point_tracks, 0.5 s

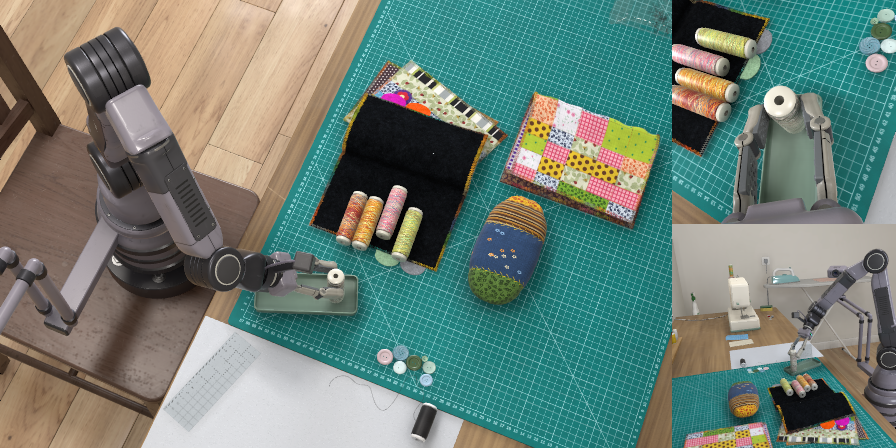R -11 78 1571, 73 12 67, 21 89 -39, 27. Camera 1550, 0 -40 -92
0: (261.0, 271.1, 1.490)
1: (323.8, 263.5, 1.580)
2: (331.0, 294.4, 1.562)

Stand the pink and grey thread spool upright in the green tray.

0: (261.9, 263.7, 1.474)
1: (321.9, 255.8, 1.570)
2: (332.0, 292.2, 1.545)
